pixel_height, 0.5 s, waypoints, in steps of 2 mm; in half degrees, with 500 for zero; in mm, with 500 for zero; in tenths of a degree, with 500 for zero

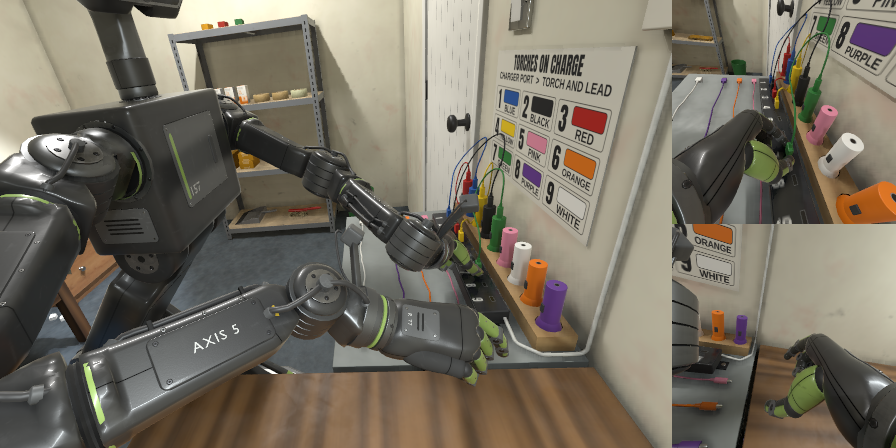R 126 355 315, 43 86 29, 88 -31 -36, 48, tips 15 4 124, 15 90 125, 6 43 74, -10 40 66, -21 39 59. L 229 397 552, 69 72 2, 2 1 -100, 6, tips 15 -34 122, 17 -66 126, 7 -45 63, -10 -43 56, -22 -41 51. Base. Camera 1241, -5 44 90, 99 11 0

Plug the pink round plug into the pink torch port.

R462347443498498502501t501500500i500500500m500500500r500500500l500500500 L454252432507517512503t500504501i499501500m500502507r500501504l501502504 B500500500
